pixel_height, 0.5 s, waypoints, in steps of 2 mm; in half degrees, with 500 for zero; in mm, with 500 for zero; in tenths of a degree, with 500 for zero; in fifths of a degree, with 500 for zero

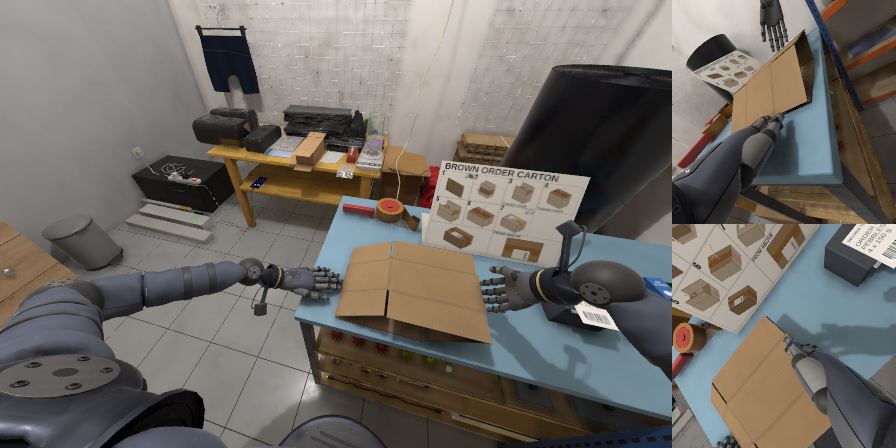R 318 460 304, -78 46 42, 59 78 23, 28, tips 55 104 74, 26 141 101, 5 154 101, -17 145 96, -40 122 85. L -76 652 361, 23 97 5, -95 24 -21, 29, tips 55 -104 74, 27 -144 96, 3 -151 104, -18 -145 97, -40 -122 85. Base. Head 17 43. Camera 1398, 0 68 73, 100 0 0

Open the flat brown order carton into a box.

R450259495501499505495t500500500i500502497m499489511r499489511 L312299370498504505501t500500500i501500499m511499498r500500500 B500500500 E500500
